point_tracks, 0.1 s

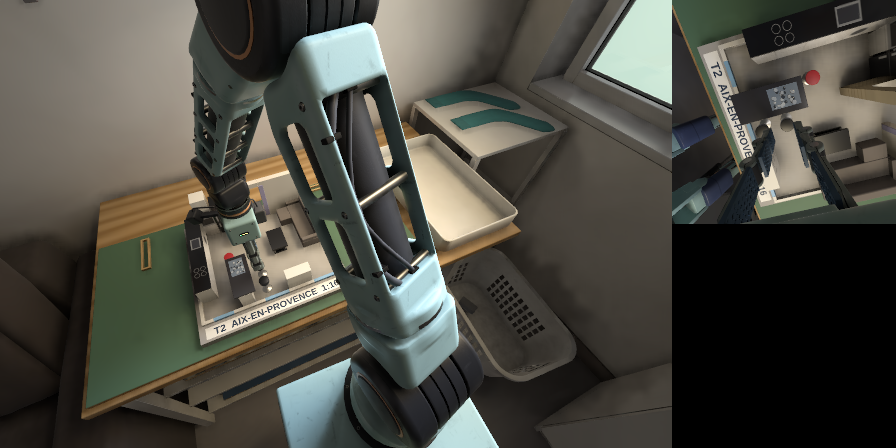R -197 79 708, -1 62 79, -40 -72 56, 33. Base. Camera 729, 0 -63 -78
0: (241.8, 225.2, 0.613)
1: (256.6, 264.1, 0.693)
2: (251.3, 247.1, 0.723)
base: (0.000, 0.000, 0.000)

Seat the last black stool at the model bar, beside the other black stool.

0: (238.2, 218.9, 0.569)
1: (256.8, 268.4, 0.637)
2: (247.0, 236.9, 0.689)
